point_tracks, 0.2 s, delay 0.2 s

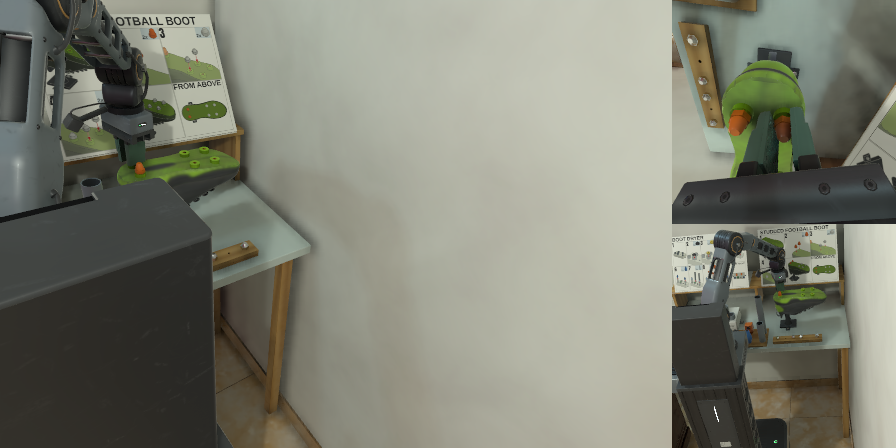R -430 -143 938, -14 81 56, -83 -41 39, 16. Base. Camera 689, 14 -81 -57
0: (123.4, 99.6, 0.870)
1: (136.5, 157.9, 0.931)
2: (125.4, 152.0, 0.945)
base: (0.000, 0.000, 0.000)

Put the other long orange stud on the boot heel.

0: (123.0, 100.2, 0.871)
1: (129.2, 158.6, 0.927)
2: (132.5, 152.2, 0.950)
